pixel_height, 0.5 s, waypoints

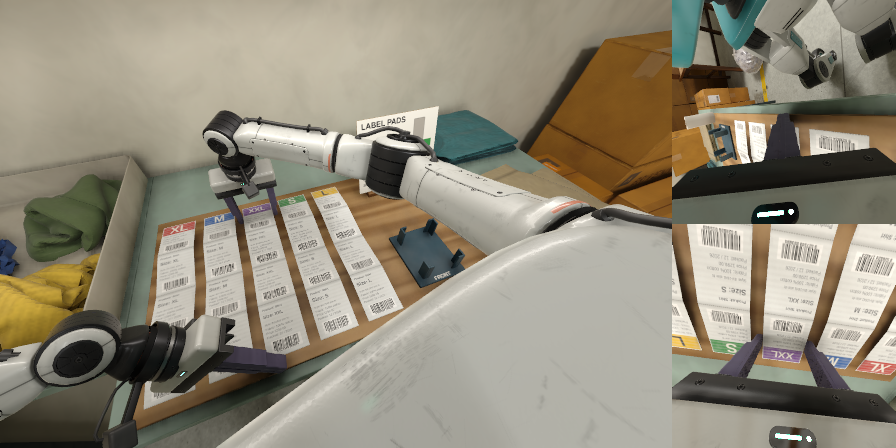R -210 478 451, -6 98 18, -94 0 -35, 79. L -101 478 96, 68 73 8, -69 67 -26, 0. Camera 504, 0 76 66, 100 0 0

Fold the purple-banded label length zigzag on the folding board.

R257216028500500500496 L276362024500500501500
